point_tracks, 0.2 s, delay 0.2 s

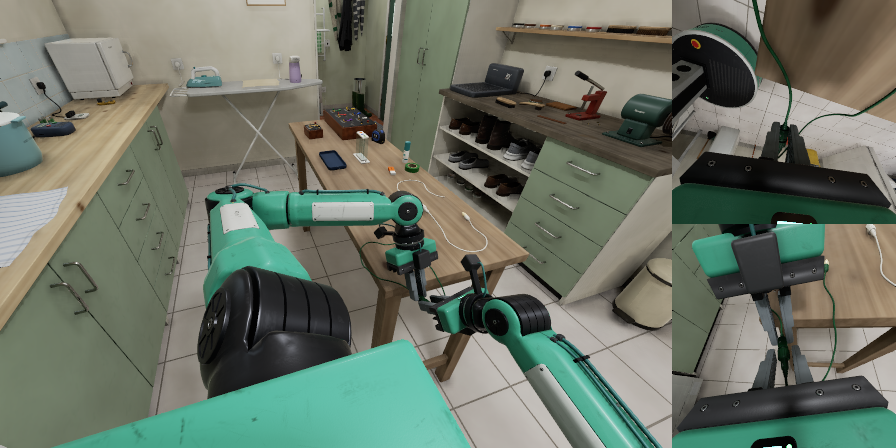R 211 178 643, -34 14 93, 88 -29 37, 23. L 193 163 674, 21 95 22, 89 -28 36, 13. Camera 567, 0 -80 -60
0: (470.5, 309.7, 0.532)
1: (421.5, 305.9, 0.635)
2: (436.1, 298.4, 0.651)
10: (408.9, 244.6, 0.647)
11: (422.4, 289.6, 0.680)
12: (411.4, 294.8, 0.668)

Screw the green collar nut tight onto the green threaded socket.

0: (448.5, 332.2, 0.523)
1: (421.5, 312.6, 0.644)
2: (431.0, 296.3, 0.639)
10: (408.9, 244.6, 0.647)
11: (420.1, 290.7, 0.677)
12: (413.5, 293.8, 0.670)
